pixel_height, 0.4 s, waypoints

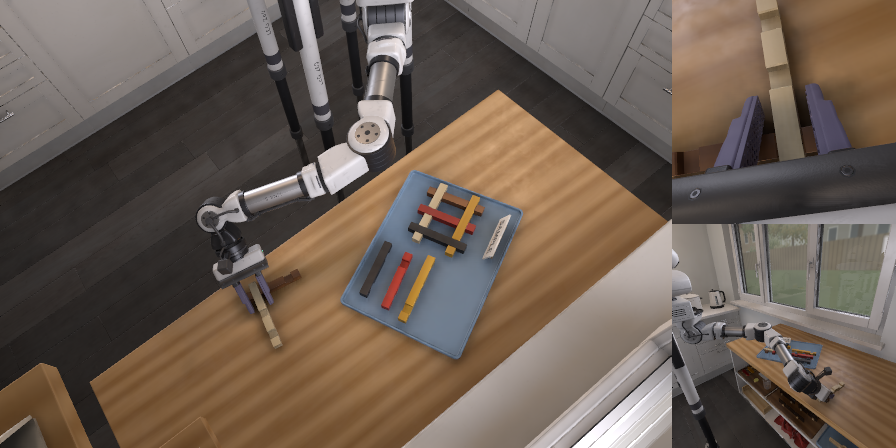R -311 1075 369, 31 69 -65, -91 0 -42, 36. Base. Camera 1092, -11 88 46, 99 13 0

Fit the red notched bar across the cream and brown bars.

R258292079500509501500 B500500500
